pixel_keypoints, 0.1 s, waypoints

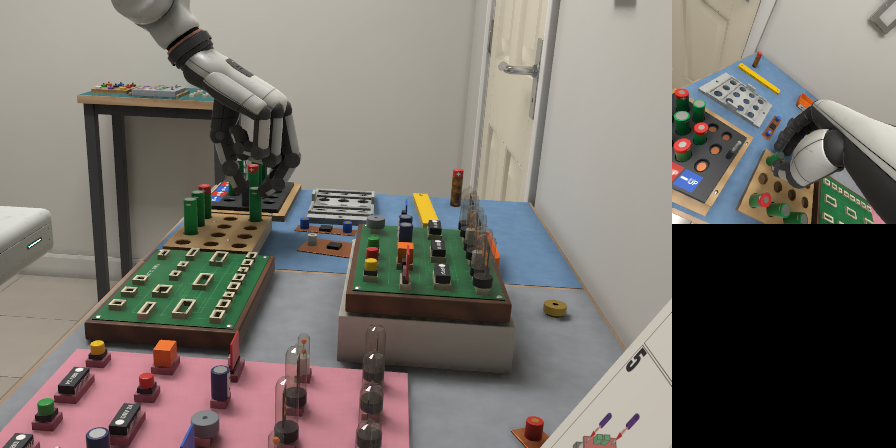R -121 -61 1028, -3 95 30, 100 6 -8, 17, tips 22 47 176, 33 85 178, 9 86 177, -14 57 94, -31 55 85. Base. Camera 338, 4 -95 -31

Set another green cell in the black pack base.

R417322503408444502428445503t500504500i500496500m500496500r500500500l501500499 B500500500
